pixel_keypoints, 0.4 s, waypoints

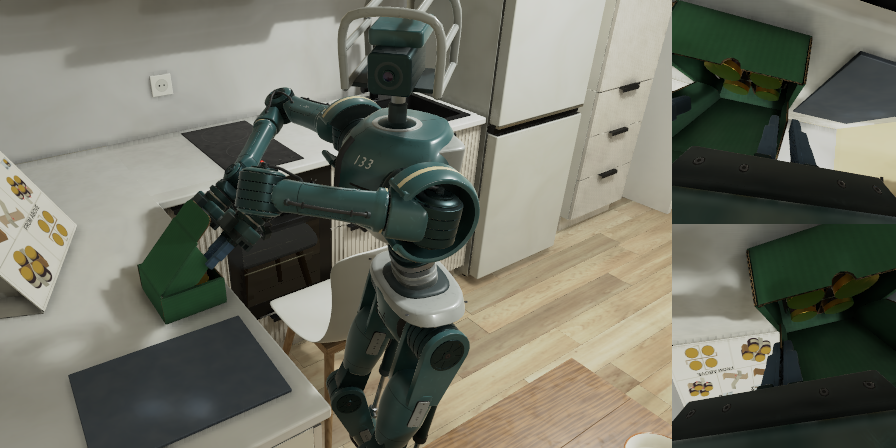R -386 34 1412, -69 72 -12, 54 40 -74, 2. L -291 84 1313, -67 74 -9, 55 41 -73, 16. Base. Camera 839, 0 -87 -49

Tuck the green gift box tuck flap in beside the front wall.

R377468500342518499344522503 L411419478386488504384480508
